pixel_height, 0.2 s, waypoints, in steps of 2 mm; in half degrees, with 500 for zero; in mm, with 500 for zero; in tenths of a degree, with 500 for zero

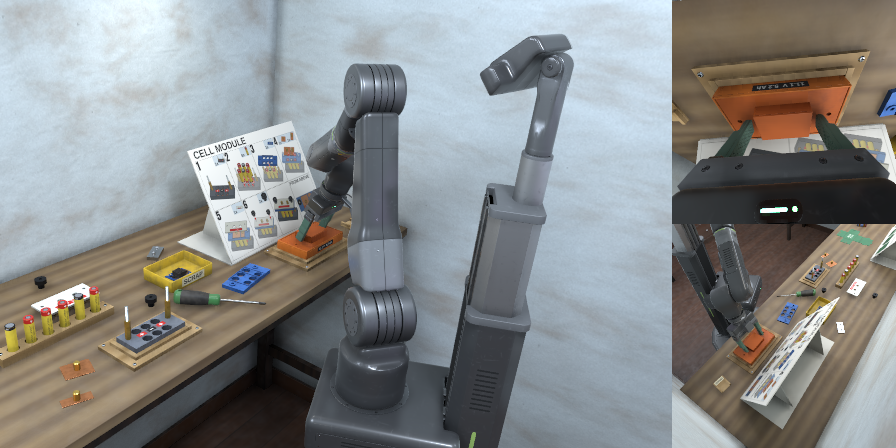R -5 711 1514, -32 92 22, -57 0 -82, 90. Base. Camera 1587, 3 41 91, 100 -8 0

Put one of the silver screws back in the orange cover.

R311228439
